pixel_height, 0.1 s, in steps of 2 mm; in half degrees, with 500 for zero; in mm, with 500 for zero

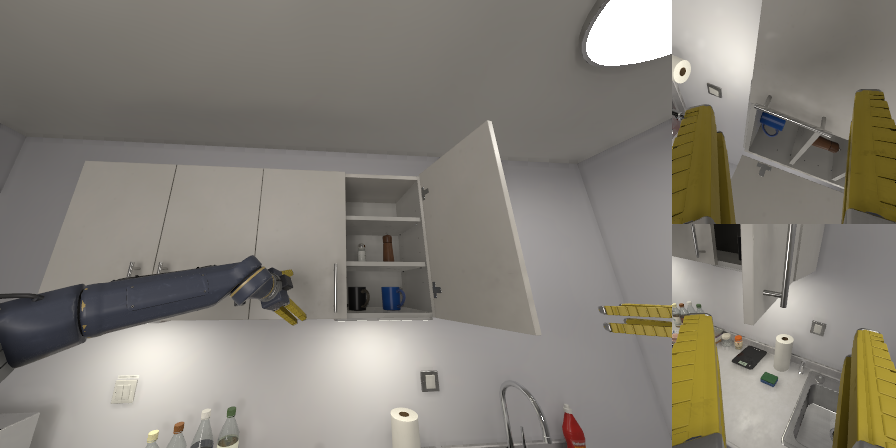R 570 52 496, -48 0 88, 88 0 48, 110. L -129 20 717, 26 17 95, -37 -89 26, 110. Camera 1583, 0 -28 96, 100 0 0

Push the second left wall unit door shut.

done
